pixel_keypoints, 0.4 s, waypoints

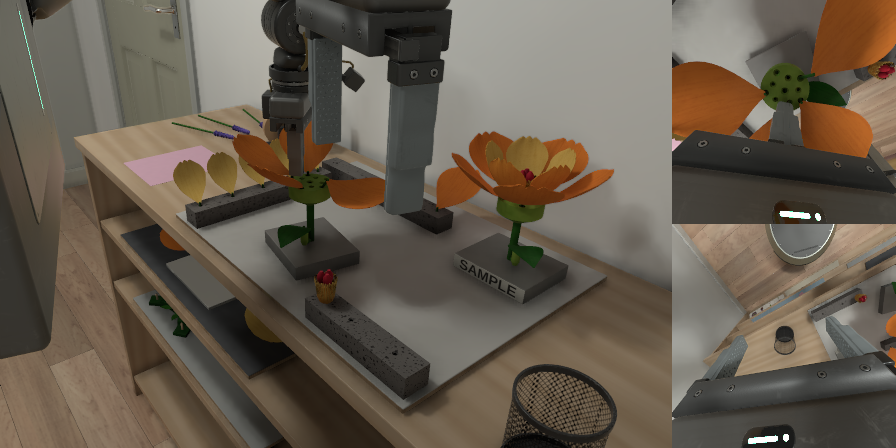R 15 -45 357, -1 88 47, -37 -44 82, 110. L -60 -87 842, -1 88 48, -16 47 -87, 0. Base. Camera 1371, 1 -88 -47

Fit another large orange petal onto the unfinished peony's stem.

R530112503 L458309507458428507461420507 B500500500
